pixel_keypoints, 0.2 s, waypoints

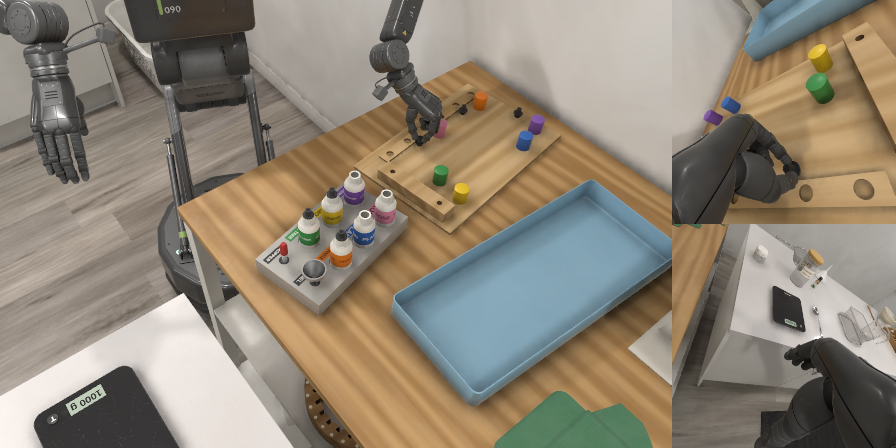R -450 -128 1098, -1 64 77, 22 75 -62, 96, tips 15 -12 123, 21 106 124, 4 106 125, -13 107 122, -28 104 102. L 210 -216 1540, -1 64 77, -91 -32 26, 2, tips 15 -34 125, 16 -57 125, 7 -43 72, -10 -40 64, -21 -39 58. Base. Camera 1081, 0 -64 -77

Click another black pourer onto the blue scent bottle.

R225311500249359500246426500 L585307450576365453581368454t501493498i501506498m500500497r500500496l500500496 B500500500
